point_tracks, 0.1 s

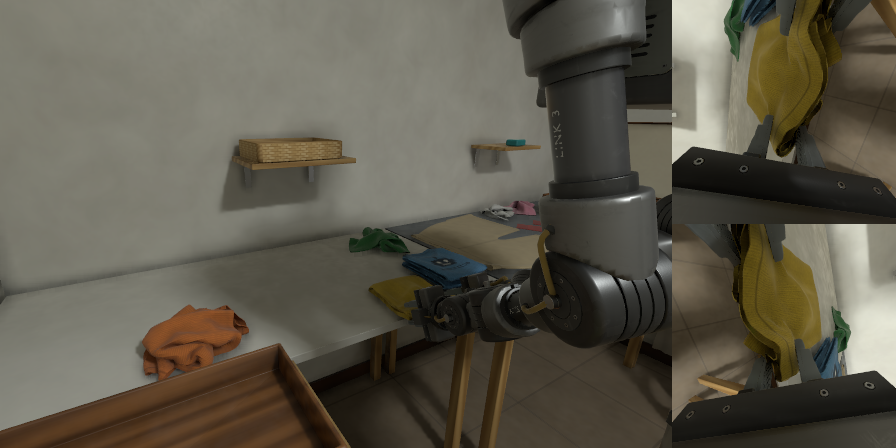R 285 201 899, -56 27 78, -21 -96 18, 30. L 185 216 844, -29 24 93, 21 96 -18, 31. Base. Camera 1234, 0 -96 -29
0: (487.7, 295.8, 0.805)
1: (448.2, 310.6, 0.894)
2: (442.9, 291.2, 0.903)
10: (439.4, 312.0, 0.733)
11: (413.7, 322.7, 0.840)
12: (408.4, 301.7, 0.849)
base: (0.000, 0.000, 0.000)

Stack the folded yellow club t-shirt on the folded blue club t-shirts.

0: (488.2, 298.8, 0.804)
1: (448.1, 311.3, 0.894)
2: (443.8, 295.8, 0.901)
10: (440.4, 315.4, 0.732)
11: (414.0, 323.5, 0.840)
12: (409.8, 306.7, 0.847)
